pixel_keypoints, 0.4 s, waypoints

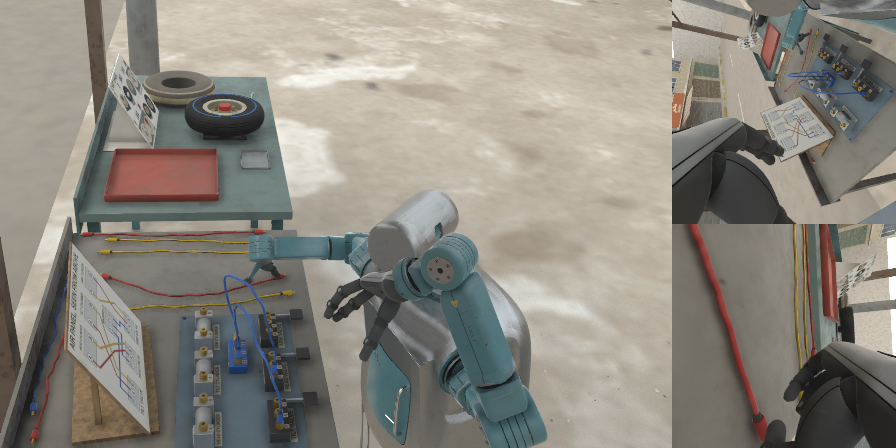R -187 142 2334, 44 56 70, -56 -43 70, 14, tips 18 27 106, 17 67 107, 6 44 74. L 22 173 1247, -57 81 14, 39 42 -82, 96, tips 15 12 123, 21 -106 124, 4 -106 125. Base. Camera 2153, 7 -87 -49

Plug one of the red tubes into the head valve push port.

R423549515446585514441577514t500501500i500500500m500500500 L556571500 B500500500
